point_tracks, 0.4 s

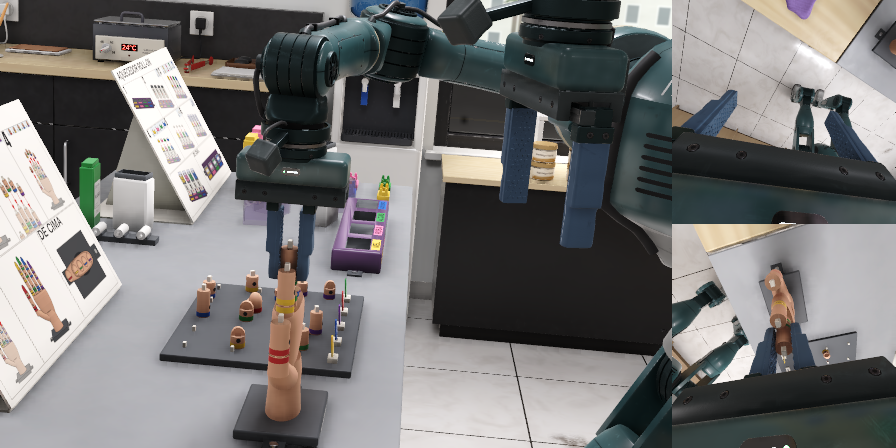R -49 44 1083, -6 96 27, -99 -8 8, 18. L 152 -12 763, -7 96 27, -19 -27 94, 110. Base. Camera 512, 7 -96 -27
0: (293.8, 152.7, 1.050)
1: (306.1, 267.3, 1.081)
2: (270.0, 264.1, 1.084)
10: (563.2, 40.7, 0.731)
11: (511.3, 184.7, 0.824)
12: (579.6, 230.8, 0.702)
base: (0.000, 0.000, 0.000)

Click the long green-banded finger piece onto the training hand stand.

0: (293.5, 164.5, 1.053)
1: (297.5, 277.7, 1.085)
2: (278.2, 275.9, 1.087)
